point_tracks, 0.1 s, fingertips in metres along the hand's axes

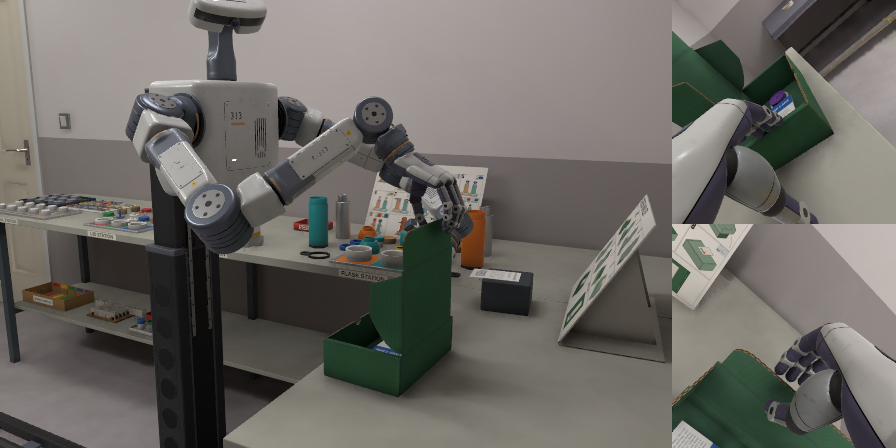R 182 2 1048, 8 98 16, 92 -1 -39, 28, tips 15 25 125, 21 68 125, 4 68 125, -13 69 122, -27 71 110. L 178 169 1252, -15 99 -5, 52 12 85, 96, tips 15 12 123, 21 -107 124, 4 -108 125, -13 -107 121, -28 -102 103. Base. Camera 1280, 0 -98 -20
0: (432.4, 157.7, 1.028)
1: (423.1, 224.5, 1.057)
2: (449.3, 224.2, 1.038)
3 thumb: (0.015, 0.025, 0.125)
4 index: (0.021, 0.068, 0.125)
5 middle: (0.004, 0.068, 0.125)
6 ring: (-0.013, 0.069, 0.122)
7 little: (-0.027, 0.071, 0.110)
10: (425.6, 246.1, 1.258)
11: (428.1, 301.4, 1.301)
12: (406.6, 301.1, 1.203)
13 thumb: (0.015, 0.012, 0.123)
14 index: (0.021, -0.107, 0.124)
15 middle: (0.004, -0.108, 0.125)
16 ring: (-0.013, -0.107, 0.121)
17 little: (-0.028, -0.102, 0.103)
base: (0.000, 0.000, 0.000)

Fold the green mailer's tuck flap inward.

0: (433.6, 158.4, 1.027)
1: (424.1, 225.2, 1.056)
2: (450.4, 225.0, 1.037)
6 ring: (-0.013, 0.070, 0.122)
10: (425.2, 250.1, 1.257)
11: (427.5, 304.5, 1.300)
12: (407.1, 306.0, 1.207)
13 thumb: (0.015, 0.013, 0.123)
14 index: (0.022, -0.104, 0.125)
15 middle: (0.004, -0.099, 0.127)
16 ring: (-0.013, -0.106, 0.121)
17 little: (-0.028, -0.104, 0.102)
